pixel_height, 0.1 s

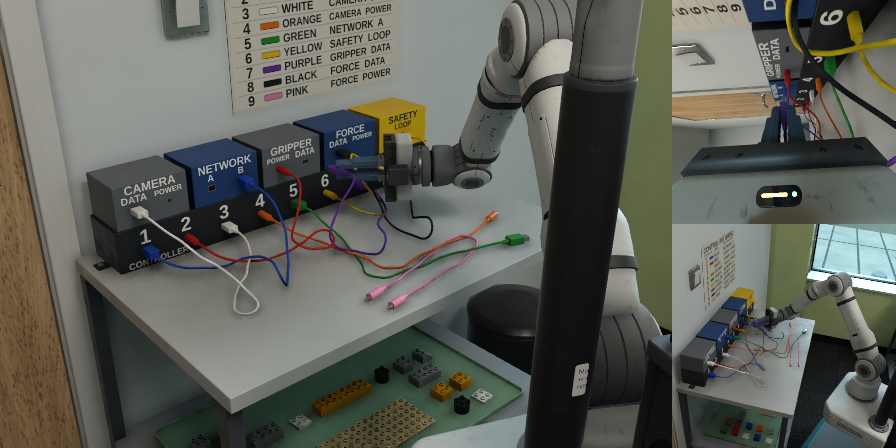R 3 458 1231, -100 2 1, 2 100 3, 9. Camera 574, -1 42 91, 100 2 0

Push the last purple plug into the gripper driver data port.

R329167108497507503491
